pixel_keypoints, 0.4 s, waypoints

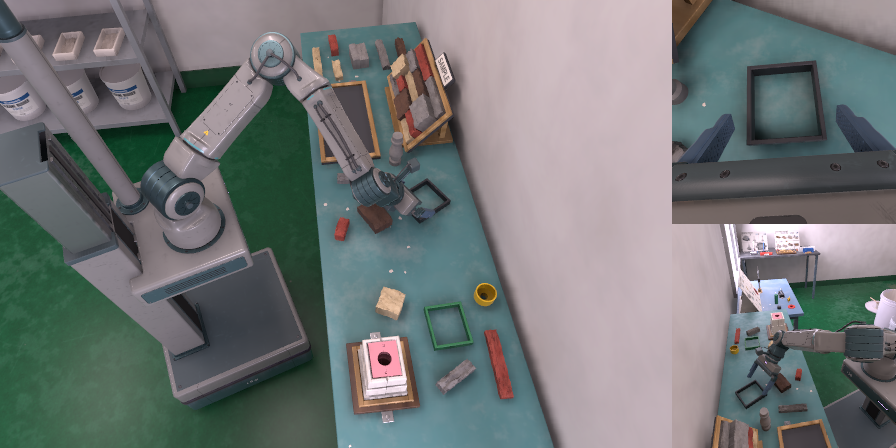R 207 -68 1183, 58 6 81, 58 67 -46, 110. Base. Camera 1019, -4 -54 -84

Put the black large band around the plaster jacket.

R559460526563444523596492524 B500500500
